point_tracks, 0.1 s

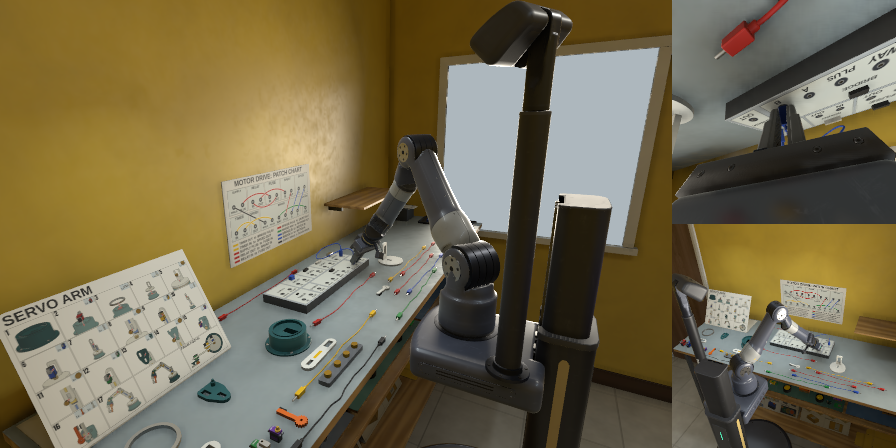R 75 143 1520, -40 67 63, -71 21 -67, 11. Base. Camera 606, -3 -96 -27
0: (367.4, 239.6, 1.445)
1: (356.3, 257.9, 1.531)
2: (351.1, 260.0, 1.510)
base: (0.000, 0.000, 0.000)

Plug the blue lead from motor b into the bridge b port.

0: (367.5, 239.6, 1.444)
1: (355.5, 258.2, 1.526)
2: (352.1, 259.5, 1.513)
